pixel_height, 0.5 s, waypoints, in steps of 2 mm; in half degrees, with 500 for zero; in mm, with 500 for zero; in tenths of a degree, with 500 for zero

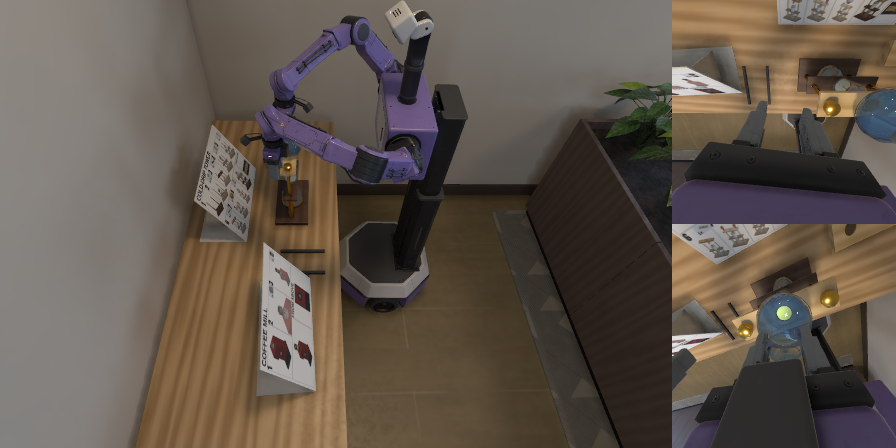R -144 983 1159, 0 100 -1, 18 1 98, 47. L -167 991 971, 0 100 0, 15 0 99, 46. Base. Camera 2109, 3 80 60, 100 -4 0

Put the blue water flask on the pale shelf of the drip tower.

R286131562501501500517 L276169559500501500500 B500500501
